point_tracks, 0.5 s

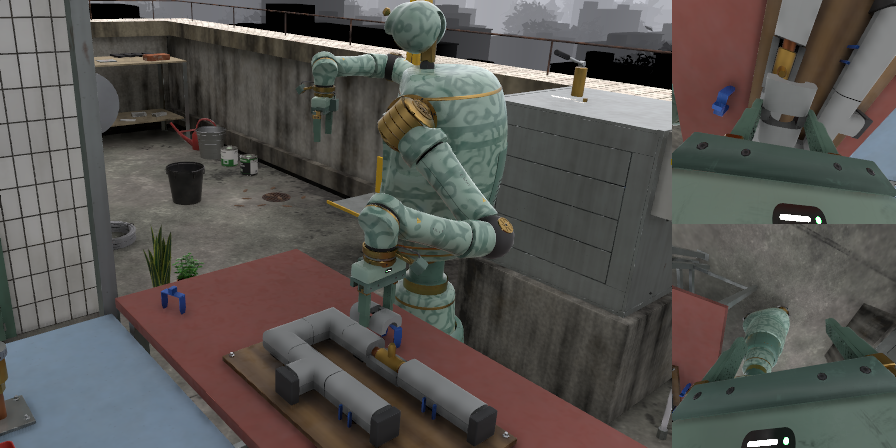R -41 -287 2032, -3 93 36, 28 -34 90, 110. L 80 181 1276, -4 93 37, -73 23 -65, 57. Base. Camera 768, 3 -93 -36
0: (322.9, 95.0, 1.989)
1: (315.7, 137.3, 1.974)
2: (327.9, 128.8, 2.091)
10: (378.7, 259.1, 1.232)
11: (361.6, 319.9, 1.252)
12: (388.0, 307.6, 1.301)
base: (0.000, 0.000, 0.000)

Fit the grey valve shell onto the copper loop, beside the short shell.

0: (322.8, 95.0, 1.989)
1: (315.6, 137.3, 1.974)
2: (327.8, 128.7, 2.091)
10: (395.1, 276.3, 1.231)
11: (378.1, 336.2, 1.253)
12: (404.7, 324.9, 1.296)
